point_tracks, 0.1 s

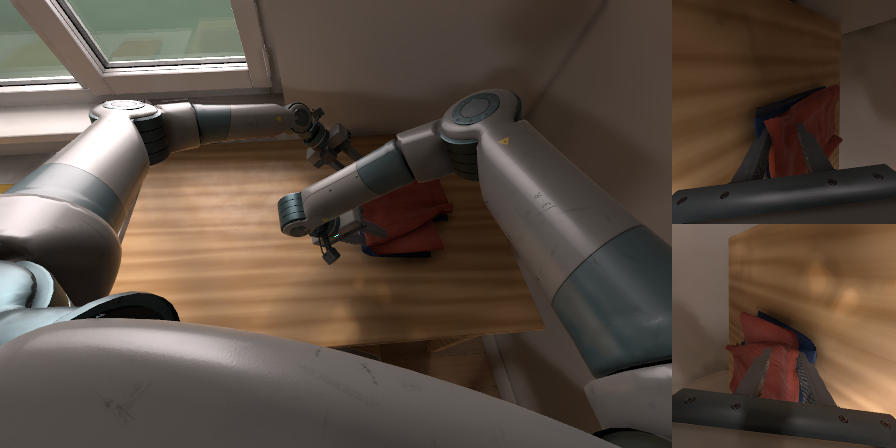R 99 35 729, 68 20 71, -72 41 57, 44. L 78 -152 841, 70 41 58, 71 -41 -56, 44. Base. Camera 711, 0 -51 -86
0: (342.7, 227.5, 0.644)
1: (382.8, 231.5, 0.711)
2: (363.4, 240.8, 0.747)
10: (332.8, 150.0, 0.771)
11: (369.2, 166.9, 0.823)
12: (352.8, 177.9, 0.859)
base: (0.000, 0.000, 0.000)

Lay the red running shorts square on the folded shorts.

0: (342.5, 227.5, 0.645)
1: (382.7, 231.5, 0.711)
2: (363.3, 240.9, 0.748)
10: (333.4, 149.9, 0.770)
11: (369.8, 166.9, 0.822)
12: (353.3, 177.8, 0.858)
